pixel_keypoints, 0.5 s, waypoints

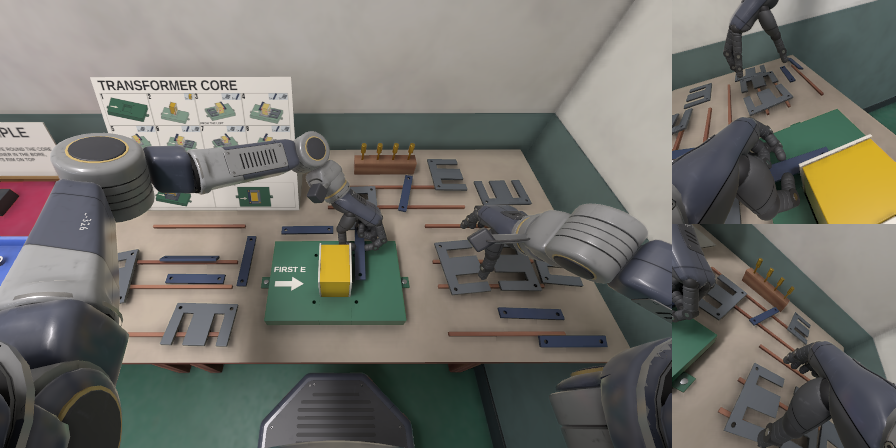R 270 45 551, 0 57 82, 0 -82 57, 95, tips 15 -8 124, 21 102 125, 4 102 125, -13 102 122, -27 98 105. L 56 58 620, -1 87 49, -100 -2 2, 10, tips 18 -27 108, 19 -59 108, 6 -45 63, -10 -43 56, -22 -42 51. Base. Head 0 55. Camera 593, 0 -57 -82

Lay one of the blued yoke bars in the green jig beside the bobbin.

R668477500646576497630495503t500499501i500501500m500500500r500501500l499504498 L526466508518540508527539509t500497497i501507496m500500500r500500500l500500500 B500500500
